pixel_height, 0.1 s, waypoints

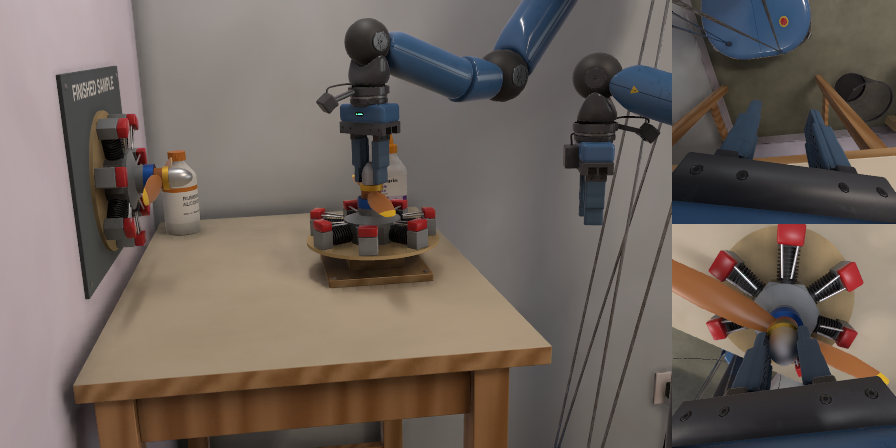R 52 228 1213, 0 100 0, -73 0 68, 31. L 413 295 1157, 0 100 0, -19 0 -98, 49. Base. Camera 396, -1 25 97, 100 4 0

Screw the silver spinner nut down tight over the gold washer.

R370175168500501500494 L589212102500500501500 B500500500
